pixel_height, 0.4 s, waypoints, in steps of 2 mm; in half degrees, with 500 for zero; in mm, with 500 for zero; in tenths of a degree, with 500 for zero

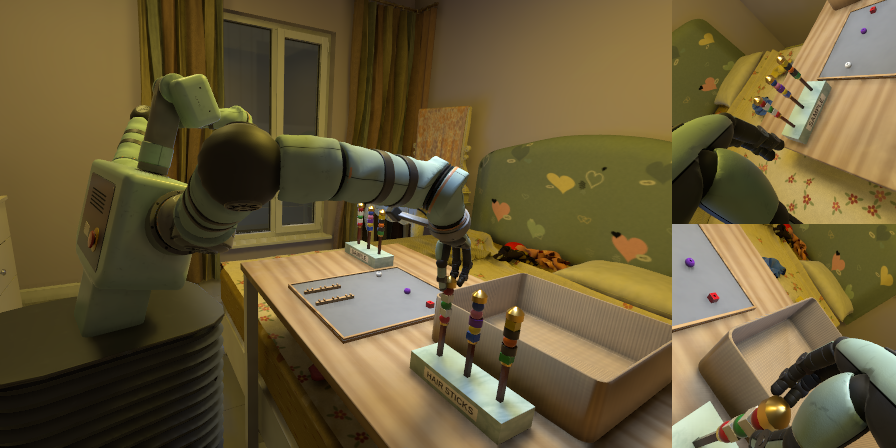R 215 240 599, 0 100 0, 73 0 69, 31, tips 12 18 104, 18 61 105, 3 61 105. L -238 132 1264, 0 100 0, -100 0 -4, 81, tips 13 10 103, 18 -89 104, 3 -90 105. Base. Camera 1209, 1 23 97, 100 -5 0

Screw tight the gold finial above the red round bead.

R448281485500500499475t500508500i499491500m500492500 L266172539 B500500500
